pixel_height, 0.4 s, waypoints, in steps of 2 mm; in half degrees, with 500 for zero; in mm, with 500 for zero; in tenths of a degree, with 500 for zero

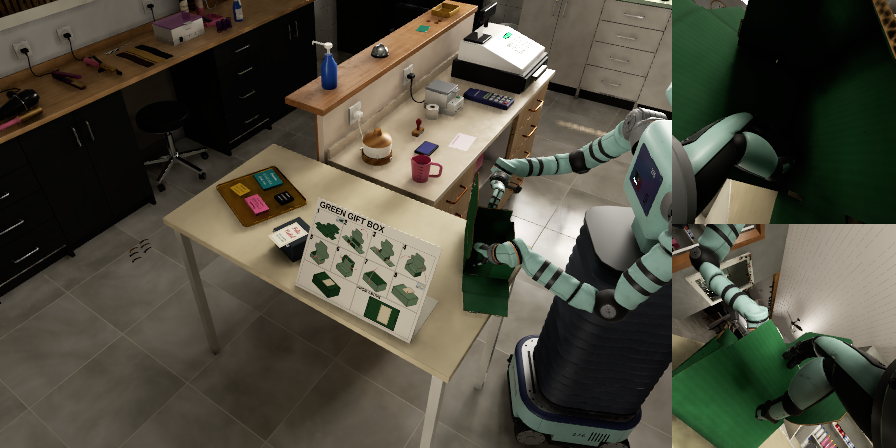R 511 1147 1395, -43 64 -64, -16 -75 -64, 67, tips 12 1 105, 18 84 105, 3 77 105. L 429 1235 1223, -25 96 11, 50 23 -84, 0, tips 11 -34 102, 18 -44 105, 4 -43 104. Base. Camera 2113, -1 65 76, 100 2 0

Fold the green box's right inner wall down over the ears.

R489212481512500496497t500502500i499496501m500499500 L471264433499500497500t505480491i499516491m500505497 B500500500
